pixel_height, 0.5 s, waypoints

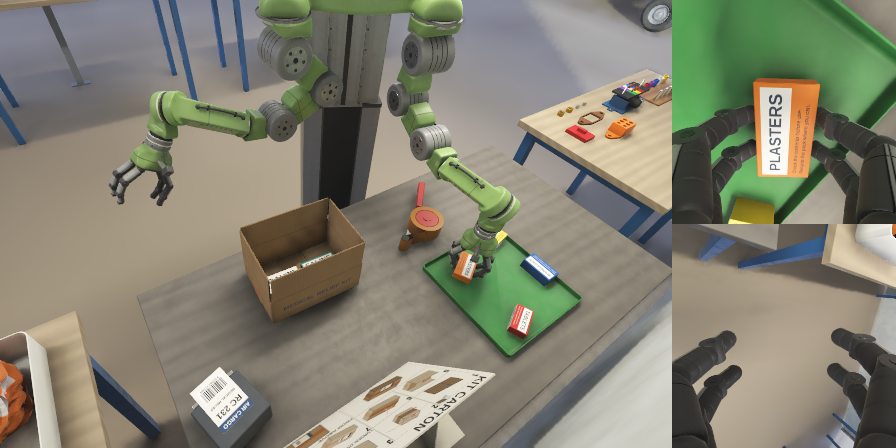R -471 710 719, -42 82 -39, -59 -58 -56, 86, tips 19 -51 147, 18 51 147, -18 51 146, -18 -51 147. L 450 880 667, 0 100 0, -89 0 46, 47, tips 18 32 146, 18 -31 146, -18 -31 146, -18 32 146. Base. Camera 910, 5 73 68, 100 -7 0

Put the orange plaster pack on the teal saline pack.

R138196200500500500499t500500500i500500500m500500500r500500500 L469257066500500500485t500492499i500512497m500512497r500487497 B500500500
